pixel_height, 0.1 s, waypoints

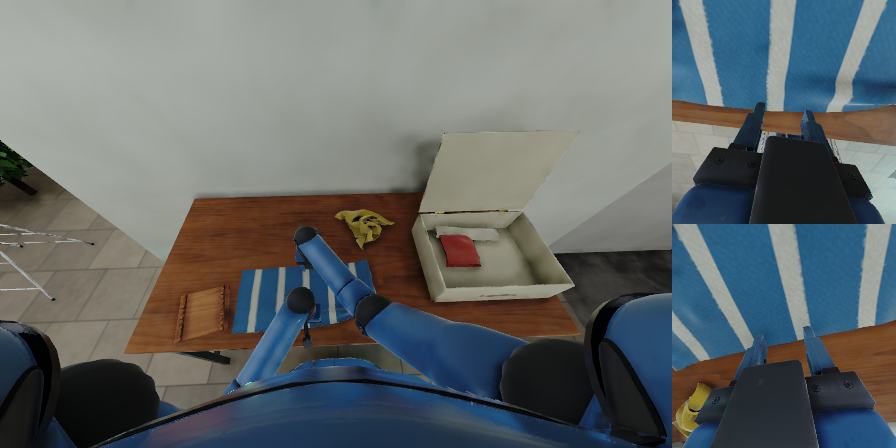R -96 827 397, 0 100 1, -100 0 -1, 54. L -94 825 194, 0 100 1, 100 0 0, 53. Base. Camera 873, 0 80 60, 100 0 0

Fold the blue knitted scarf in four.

R308267030499492500500 L308319031499491500500 B500499500
